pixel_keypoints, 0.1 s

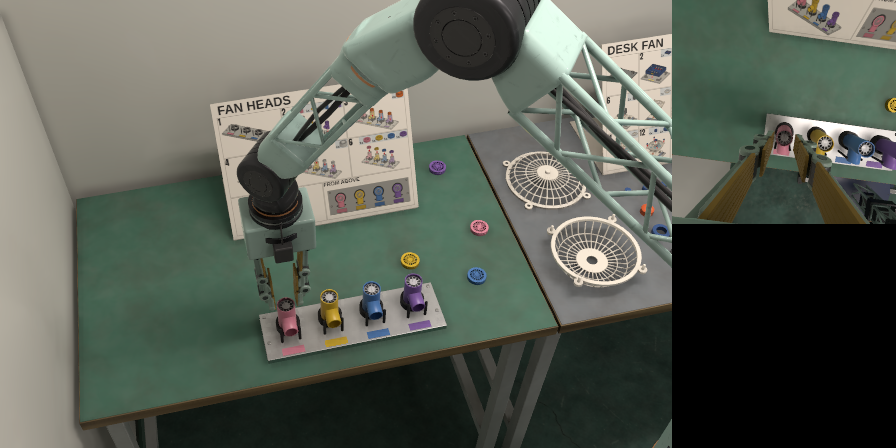R -97 132 1512, 1 66 75, 98 -17 14, 39. Base. Camera 2144, -1 -66 -75

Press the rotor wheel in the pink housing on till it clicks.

R444543500432607500463598500 B500500500
